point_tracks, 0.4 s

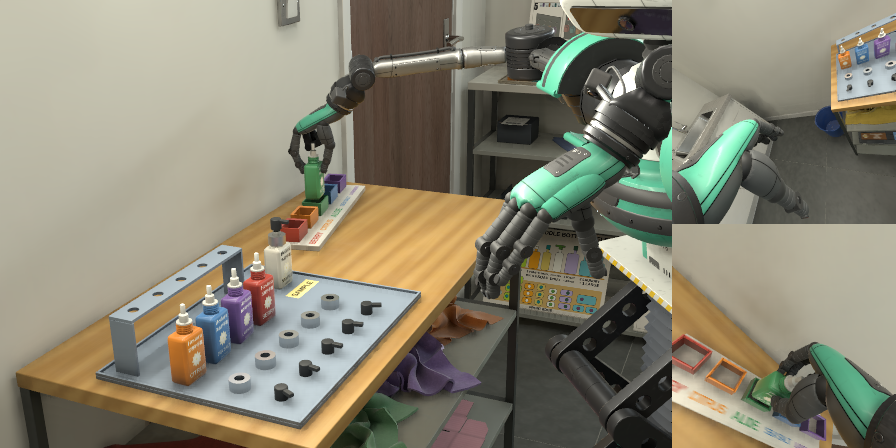R -47 -119 1856, 3 94 34, -96 -7 28, 26, tips 15 26 124, 24 66 125, 6 67 125, -10 42 56, -22 42 51. L 206 49 898, 3 94 34, 99 -8 14, 96, tips 15 12 123, 21 -106 124, 4 -106 125, -13 -107 122, -28 -104 102. Base. Camera 636, -3 -94 -34
0: (309.9, 108.6, 1.814)
1: (323.0, 166.1, 1.849)
2: (301.9, 165.0, 1.862)
3: (0.015, 0.026, 0.124)
4: (0.024, 0.066, 0.125)
5: (0.006, 0.067, 0.125)
6: (-0.010, 0.042, 0.056)
7: (-0.022, 0.042, 0.051)
10: (546.8, 156.3, 0.856)
11: (595.8, 266.5, 0.906)
12: (485.1, 277.2, 0.890)
13: (0.015, 0.012, 0.123)
14: (0.021, -0.106, 0.124)
15: (0.004, -0.106, 0.125)
16: (-0.013, -0.107, 0.122)
17: (-0.028, -0.104, 0.102)
base: (0.000, 0.000, 0.000)

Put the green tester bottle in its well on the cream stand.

0: (310.3, 121.1, 1.824)
1: (320.0, 177.9, 1.861)
2: (305.7, 177.1, 1.870)
3: (0.019, 0.058, 0.112)
4: (0.022, 0.049, 0.120)
5: (0.005, 0.051, 0.118)
6: (-0.011, 0.042, 0.056)
7: (-0.021, 0.042, 0.051)
10: (546.8, 156.4, 0.856)
11: (595.8, 266.6, 0.906)
12: (485.1, 277.4, 0.890)
